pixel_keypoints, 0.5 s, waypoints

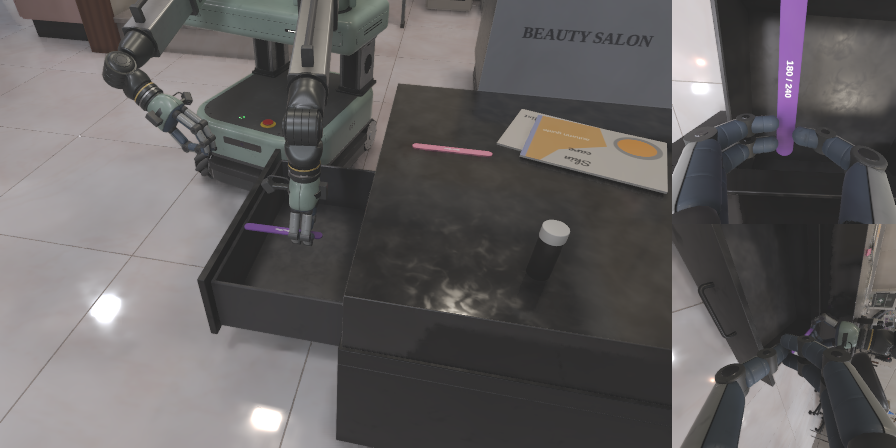R -287 -167 1027, 73 67 13, 55 -46 -70, 0, tips 0 -4 144, 12 4 146, -12 4 146. L -59 23 946, -1 77 64, 20 -62 76, 13, tips 0 17 129, 12 -13 130, -12 -13 130. Camera 944, 1 -77 -64

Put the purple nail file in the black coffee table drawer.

R341405578t500501500i500500500m500500500 L470519591473576578471585589t500497499i500502499m500502499
